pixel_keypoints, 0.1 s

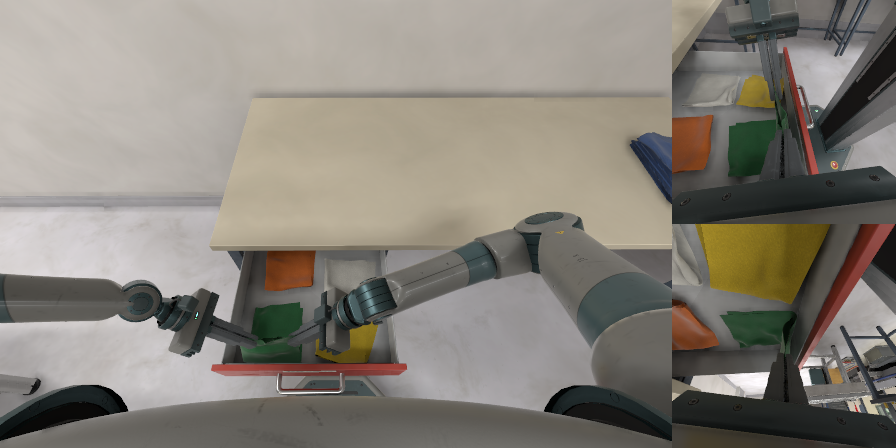R -101 281 679, -69 51 50, 0 70 -71, 3. L -206 283 671, 68 53 51, 0 70 -72, 3. Base. Head 0 55. Camera 1511, 0 -57 -82

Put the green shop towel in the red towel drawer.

R490631551458653539458661547 L374634550416666546417657538 B500500500
